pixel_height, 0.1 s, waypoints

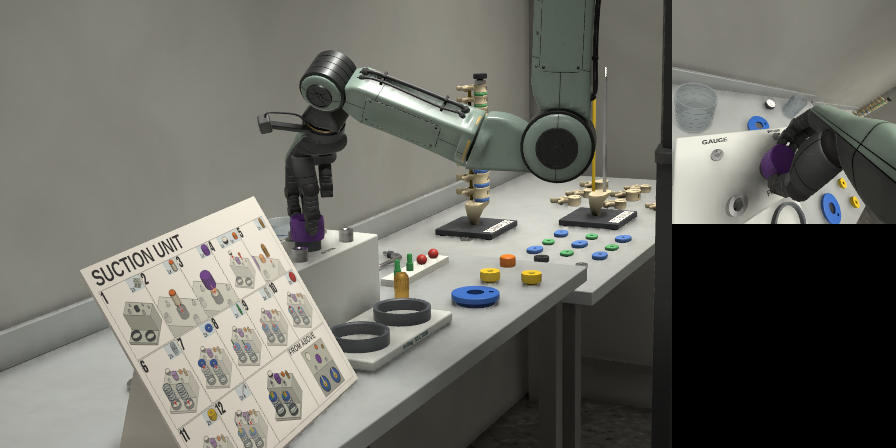R -62 379 1753, 0 100 0, -22 0 98, 44, tips 20 25 149, 31 89 150, 8 88 150, -14 51 68. Base. Camera 568, -1 22 98, 100 4 0

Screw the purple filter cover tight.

R306219188500553498486t502525494i498485497m500489497r500500499 B500500500
